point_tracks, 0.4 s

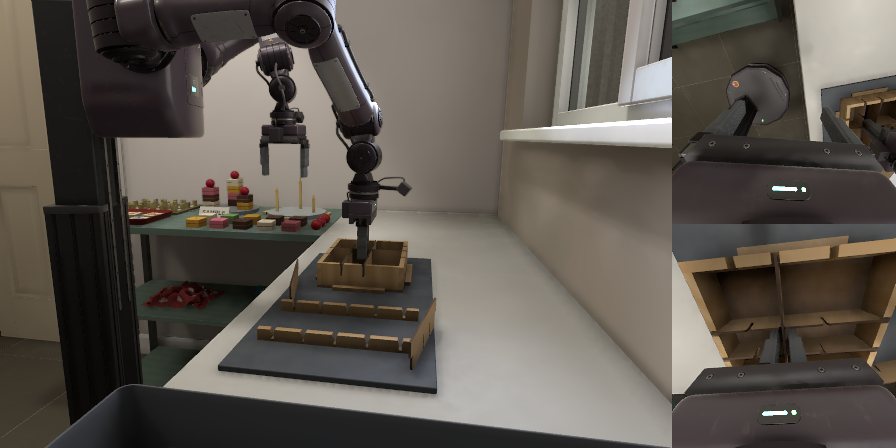R 59 62 977, -1 98 20, -19 19 -96, 13. L -136 -137 1169, -1 98 19, 89 9 -45, 110. Base. Camera 301, 0 -98 -19
0: (362.8, 197.2, 0.953)
1: (362.8, 249.5, 0.992)
2: (360.8, 253.2, 0.961)
10: (282.6, 124.1, 1.146)
11: (304.5, 171.8, 1.139)
12: (263.3, 169.8, 1.198)
base: (0.000, 0.000, 0.000)

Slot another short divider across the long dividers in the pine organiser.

0: (363.0, 195.4, 0.952)
1: (363.1, 247.5, 0.994)
2: (360.8, 251.8, 0.957)
10: (282.6, 124.2, 1.146)
11: (304.4, 171.9, 1.139)
12: (263.2, 169.8, 1.198)
